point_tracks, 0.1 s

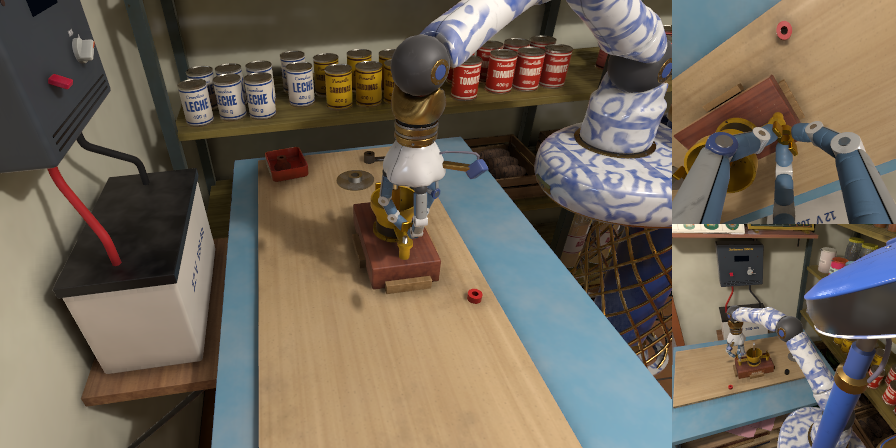R 119 -1 741, 5 80 59, -79 40 -47, 12, tips 0 -15 147, 15 9 146, -9 6 146. Base. Camera 593, -5 -80 -60
0: (413.4, 155.9, 0.669)
1: (416.5, 218.6, 0.748)
2: (402.2, 226.5, 0.733)
3: (0.000, -0.015, 0.147)
4: (0.015, 0.009, 0.146)
5: (-0.009, 0.006, 0.146)
base: (0.000, 0.000, 0.000)

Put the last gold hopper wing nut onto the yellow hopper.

0: (407.6, 157.7, 0.685)
1: (408.5, 220.3, 0.761)
2: (399.7, 225.2, 0.751)
3: (0.000, -0.007, 0.143)
4: (0.006, 0.003, 0.141)
5: (-0.003, 0.002, 0.143)
